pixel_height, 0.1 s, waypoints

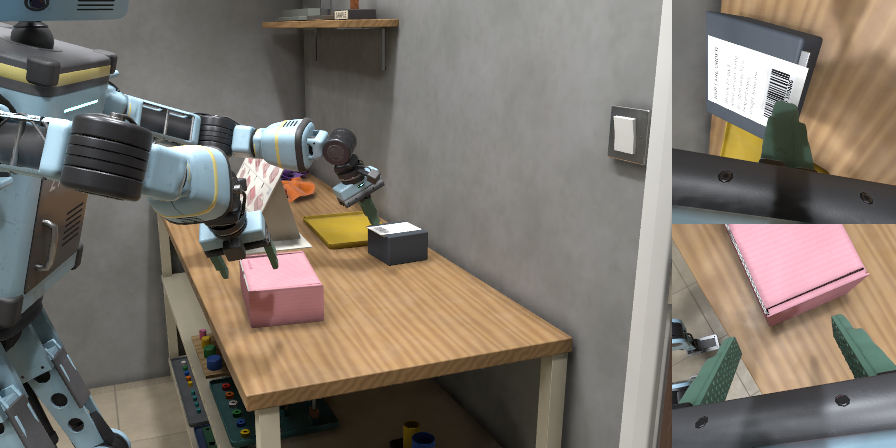R -168 430 1273, 17 81 56, 98 -19 -2, 84. L 85 467 1726, 39 90 17, -84 43 -35, 0. Base. Camera 572, 0 27 96, 100 2 0

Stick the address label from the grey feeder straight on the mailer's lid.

R248265142500500500500 L373211125499500499500 B500500500
